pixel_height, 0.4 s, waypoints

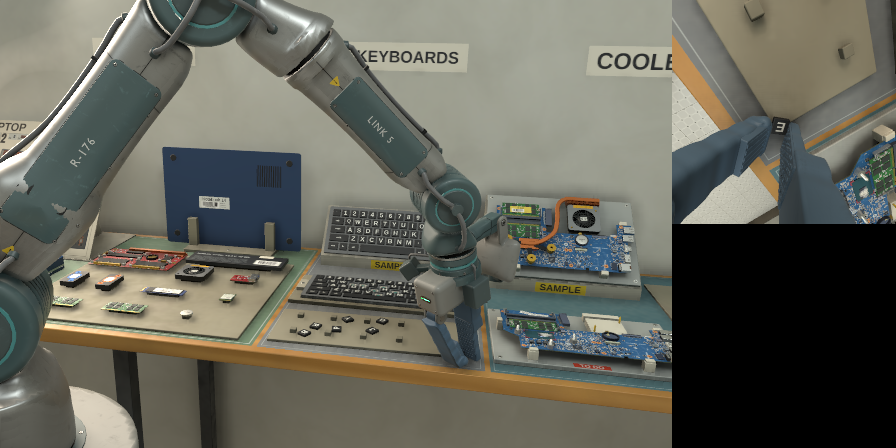R 198 414 790, 22 96 16, 77 -27 58, 14. Base. Camera 427, 1 27 96, 100 -2 0

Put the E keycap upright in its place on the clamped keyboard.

R466328047501496499498
